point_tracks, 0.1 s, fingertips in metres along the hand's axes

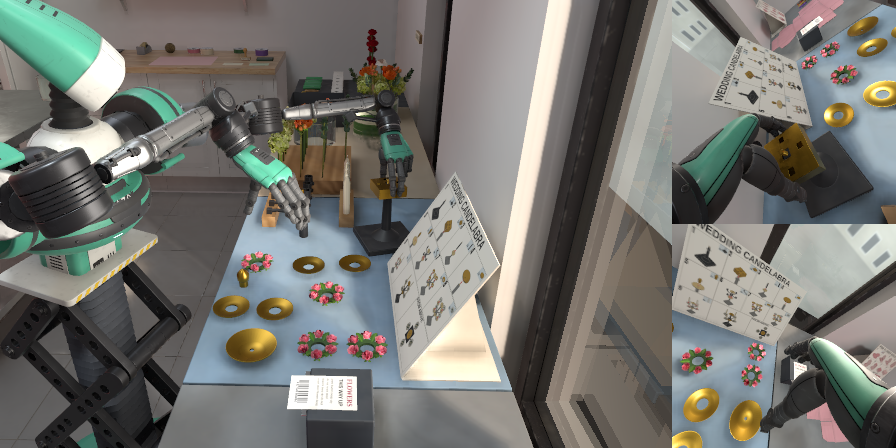R -113 -19 1005, -1 89 46, 94 16 -30, 96, tips 15 -12 123, 21 106 124, 4 106 125, -13 107 122, -28 104 102. L 145 -107 1434, 0 90 44, -25 -43 87, 91, tips 15 6 124, 24 -100 125, 6 -100 125, -10 -40 65, -22 -39 60. Base. Camera 743, 1 -89 -46
0: (271.9, 152.7, 0.950)
1: (247.6, 208.1, 1.023)
2: (303.4, 217.6, 0.988)
3 thumb: (0.015, -0.012, 0.123)
4 index: (0.021, 0.106, 0.124)
5 middle: (0.004, 0.106, 0.125)
6 ring: (-0.013, 0.107, 0.122)
7 little: (-0.028, 0.104, 0.102)
10: (390.6, 140.3, 1.381)
11: (381.9, 176.0, 1.483)
12: (395.8, 191.0, 1.386)
13 thumb: (0.015, 0.006, 0.124)
14 index: (0.024, -0.100, 0.125)
15 middle: (0.006, -0.100, 0.125)
16 ring: (-0.010, -0.040, 0.065)
17 little: (-0.022, -0.039, 0.060)
base: (0.000, 0.000, 0.000)

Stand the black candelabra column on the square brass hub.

0: (272.0, 152.7, 0.950)
1: (247.6, 208.1, 1.023)
2: (303.4, 217.6, 0.988)
10: (390.8, 133.8, 1.373)
11: (382.0, 170.1, 1.475)
12: (396.0, 184.8, 1.378)
13 thumb: (0.015, 0.006, 0.125)
17 little: (-0.021, -0.039, 0.060)
